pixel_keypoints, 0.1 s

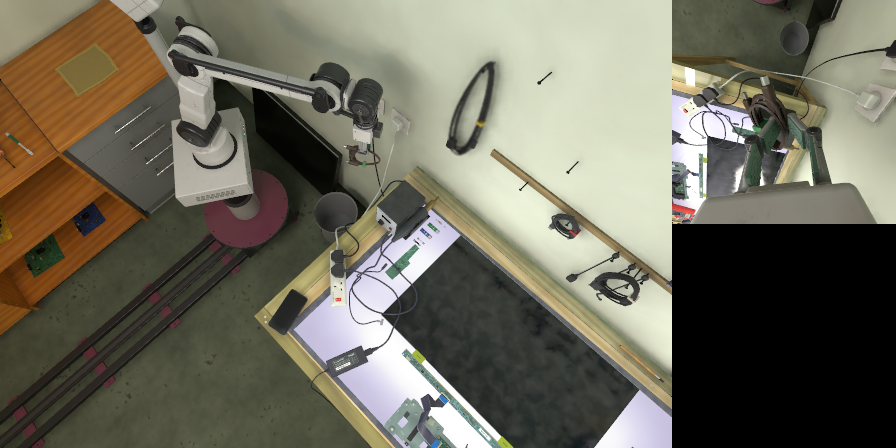R 93 -231 1291, 7 35 93, 34 -89 31, 10. Base. Camera 2347, -6 -35 -93

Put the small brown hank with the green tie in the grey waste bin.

R529355500528392501529384498 B492495512
